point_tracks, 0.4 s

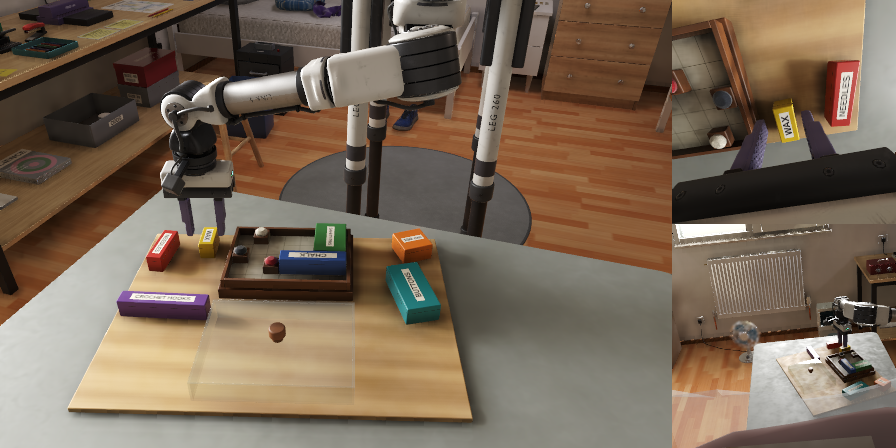R -229 6 964, -1 84 55, -100 1 -3, 43. Base. Camera 613, 1 -83 -56
0: (195.9, 165.5, 0.898)
1: (222.7, 226.4, 0.965)
2: (186.6, 226.6, 0.963)
base: (0.000, 0.000, 0.000)

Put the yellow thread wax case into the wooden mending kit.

0: (197.7, 170.5, 0.904)
1: (223.9, 230.8, 0.971)
2: (188.1, 230.9, 0.969)
